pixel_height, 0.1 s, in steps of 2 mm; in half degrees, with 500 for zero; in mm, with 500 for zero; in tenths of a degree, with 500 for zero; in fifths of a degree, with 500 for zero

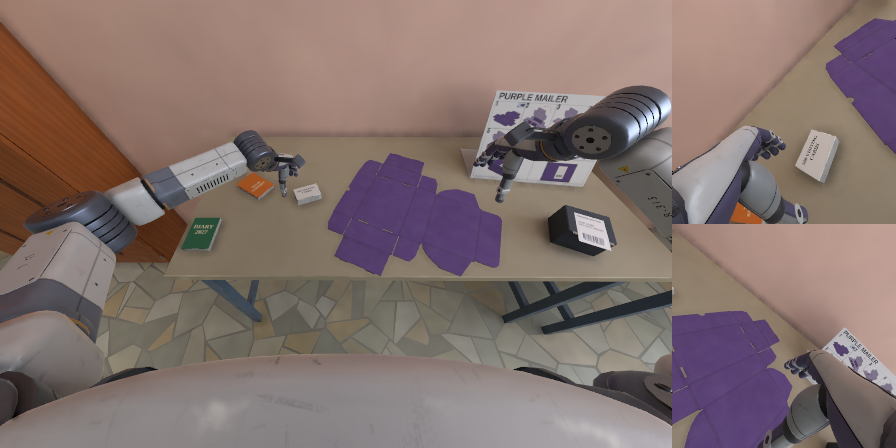R 358 362 390, 0 100 0, 0 0 100, 96, tips 15 -12 123, 21 106 124, 4 106 125, -13 107 122, -28 104 102. L -155 523 543, 0 100 0, -22 0 -98, 81, tips 15 1 124, 21 -95 125, 4 -95 125, -13 -96 122, -28 -97 106. Base. Head 0 54. Camera 1401, 0 81 58, 100 0 0

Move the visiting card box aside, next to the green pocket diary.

L293180439500482500501t500500500i500500500m500500500r500500500l500501500 E499500
